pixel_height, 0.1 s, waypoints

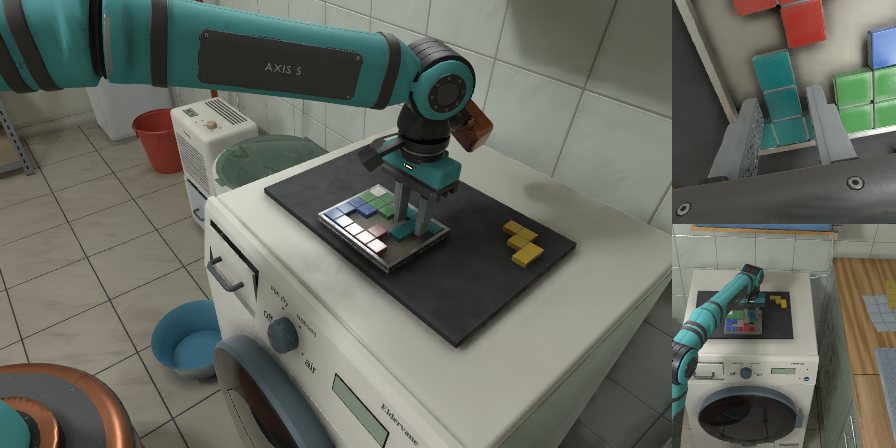R 123 440 558, 0 100 0, -64 0 77, 33. Camera 483, 1 63 78, 100 -1 0

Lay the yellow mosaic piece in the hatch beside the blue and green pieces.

R433208069500501500517
